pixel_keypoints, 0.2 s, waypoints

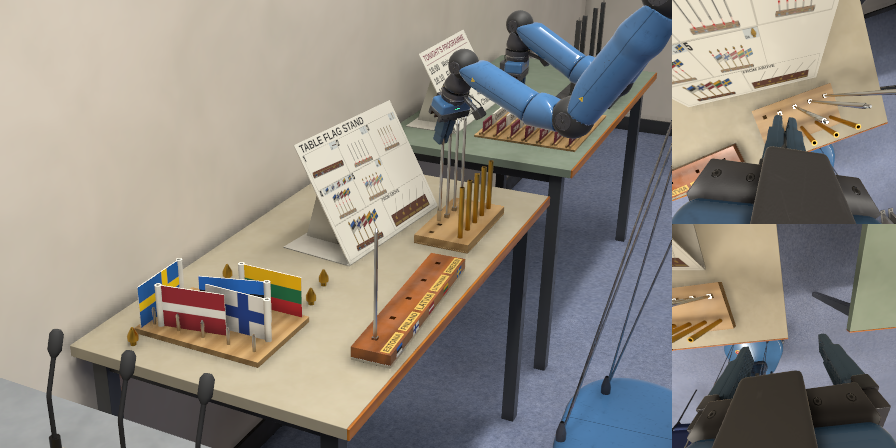R 512 -351 2864, 1 92 40, 39 -37 84, 94. L 273 -225 2588, -18 75 64, 84 -22 49, 7. Base. Camera 1865, -1 -92 -40

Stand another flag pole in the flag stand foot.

R679255500 L614300492606356491599359492 B500500500
